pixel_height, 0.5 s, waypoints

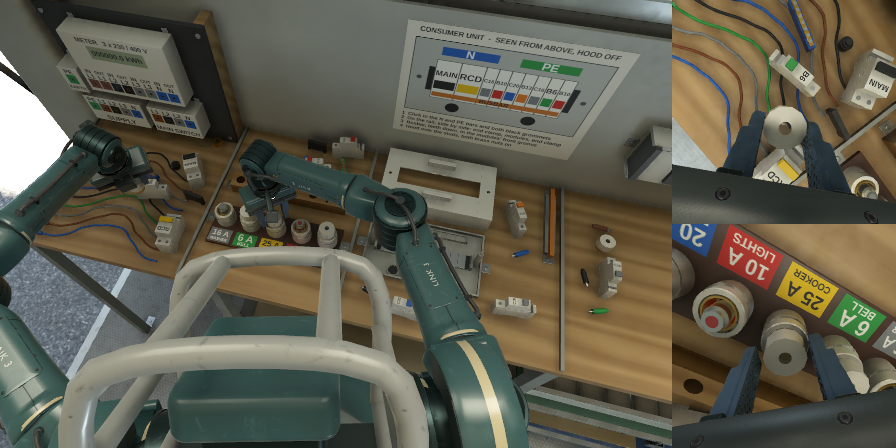R -152 873 536, 0 100 0, -89 0 -45, 44. L -453 789 575, -15 94 31, 90 0 44, 35. Base. Camera 943, -1 86 51, 100 1 0

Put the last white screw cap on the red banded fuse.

R287203130499484499505 L186185151500522500465 B500500500
